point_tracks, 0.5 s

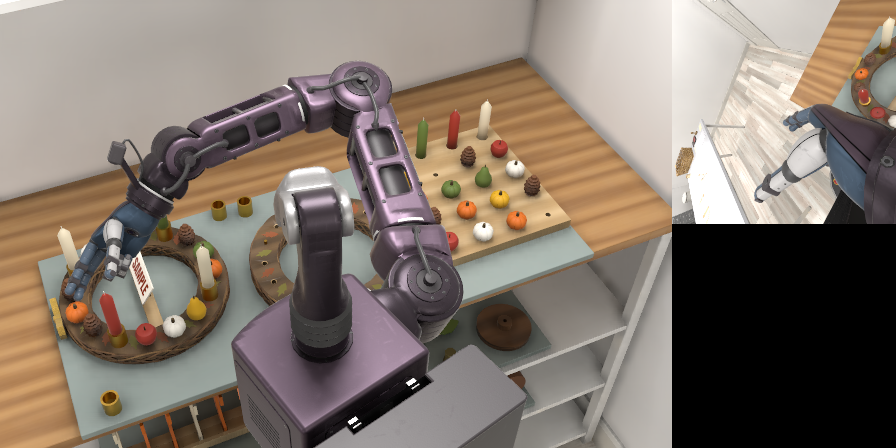R -314 74 1112, -19 83 -52, -66 29 70, 81, tips 13 -11 103, 20 89 104, 5 90 105, -9 34 55, -18 32 50. Base. Camera 2074, -1 -69 -72
0: (121.5, 204.1, 1.175)
1: (110.2, 270.6, 1.077)
2: (74.1, 289.3, 1.147)
3: (0.013, -0.011, 0.103)
4: (0.020, 0.089, 0.104)
5: (0.005, 0.090, 0.105)
6: (-0.009, 0.034, 0.055)
7: (-0.018, 0.032, 0.050)
base: (0.000, 0.000, 0.000)

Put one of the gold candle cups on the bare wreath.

0: (74.4, 230.4, 1.129)
1: (110.8, 322.1, 1.143)
2: (61.4, 304.8, 1.197)
3: (0.013, -0.010, 0.103)
